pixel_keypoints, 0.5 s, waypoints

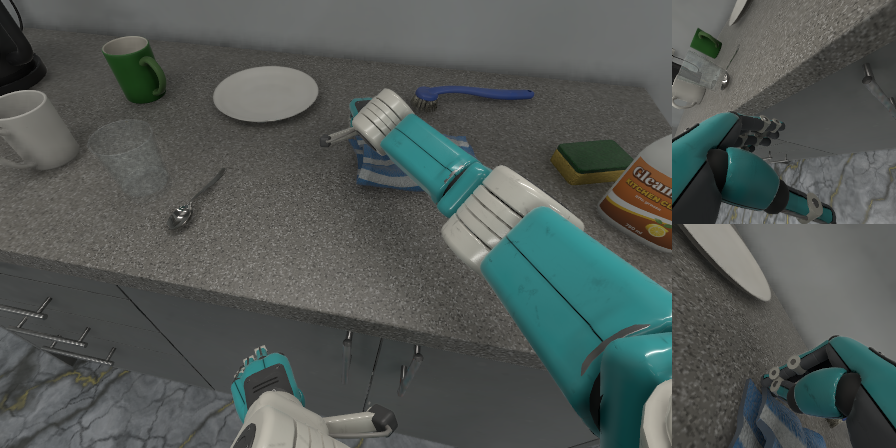R 34 -153 587, -4 31 95, -12 -95 30, 0, tips 10 32 81, 16 29 82, 4 30 82, -6 27 38, -14 27 35. L -49 168 341, 0 64 77, 41 70 -59, 63, tips 10 8 81, 14 -69 82, 3 -70 83, -8 -70 80, -19 -69 68. Camera 1285, 0 -64 -77

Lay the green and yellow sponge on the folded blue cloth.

R537261446526351457524335457t501510496i498496498m500495497r500501499l500500500 L431692499463826500435699499
